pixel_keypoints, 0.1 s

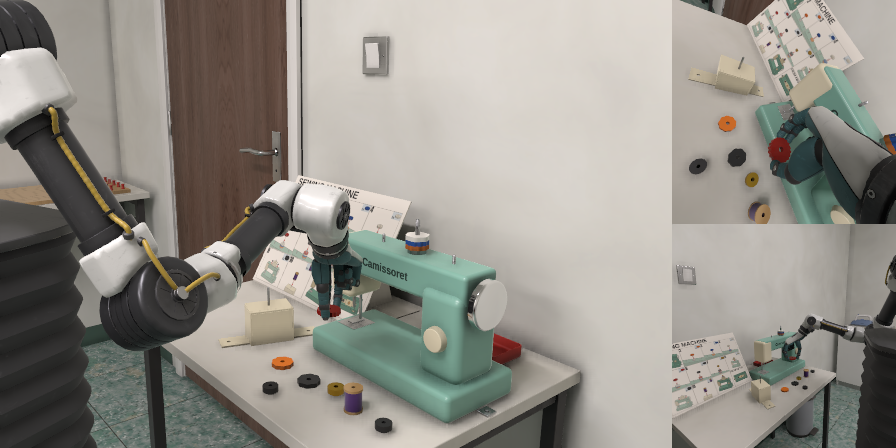R -13 144 1125, 0 97 24, 20 -23 95, 35, tips 15 21 124, 24 70 125, 6 71 125, -10 43 56, -22 42 51. Base. Camera 559, 1 -97 -24

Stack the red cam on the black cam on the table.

R479565507479670513482656501t501514497i499491498m501493498r500500500l501499501 B500500500
